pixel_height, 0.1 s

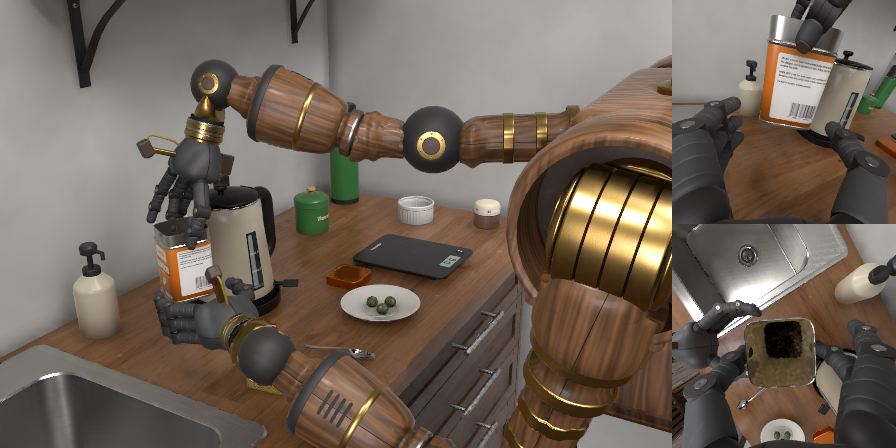R -257 413 1096, -28 94 -19, -52 1 86, 67, tips 0 -47 145, 23 77 145, 0 38 147, -23 78 145. L -228 506 1040, -53 4 85, 84 -12 53, 97, tips 0 59 145, 23 -57 147, 0 -57 147, -23 -57 147. Camera 644, -1 35 94, 100 3 0

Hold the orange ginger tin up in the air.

R180228231500500500485t500527495i500500500m500461487r500500500 L192291138498499499501t500500500i500500500m500500500r500500500
